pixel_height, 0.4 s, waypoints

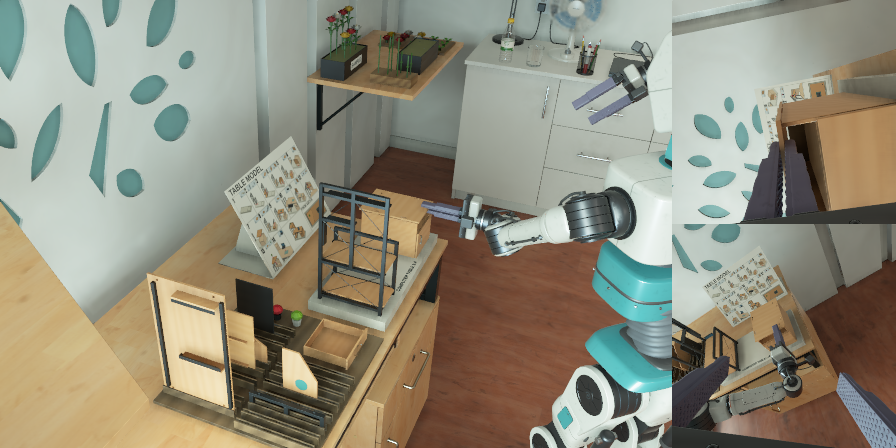R 707 745 1822, -74 66 15, 61 55 57, 128. L 298 1088 1874, -92 0 40, -2 100 -3, 5. Base. Camera 1248, 1 52 85, 100 -2 0

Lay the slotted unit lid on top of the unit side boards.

R585111503 L425207158503500498495
